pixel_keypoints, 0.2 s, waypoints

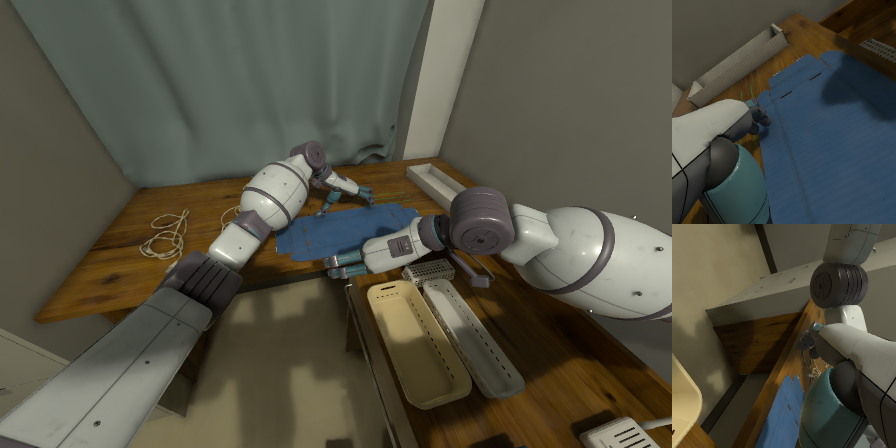R 83 82 540, -16 19 97, -95 22 -20, 119, tips 22 -45 130, 30 159 130, 6 160 131. L 34 -41 824, 1 77 64, -95 20 -22, 119, tips 22 45 130, 30 -160 131, 6 -160 131. Base. Head -9 40. Camera 610, 0 -77 -64

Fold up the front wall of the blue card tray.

R553545501559539501506560499t500500501i500500501 L509444511490491510526481511t500500500i500500499 B500500500 E501499
